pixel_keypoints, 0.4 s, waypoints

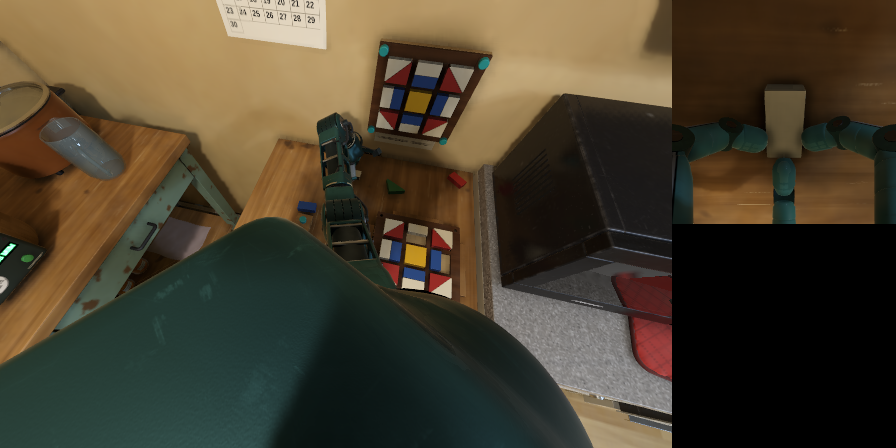R 39 -185 841, 0 46 89, -70 64 -33, 25, tips 0 -24 137, 22 12 137, -11 6 132. Base. Head 54 62. Camera 672, 0 -46 -89

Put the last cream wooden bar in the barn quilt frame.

R511376474513412475506420480t500508496i488494493m500500499 B500500500
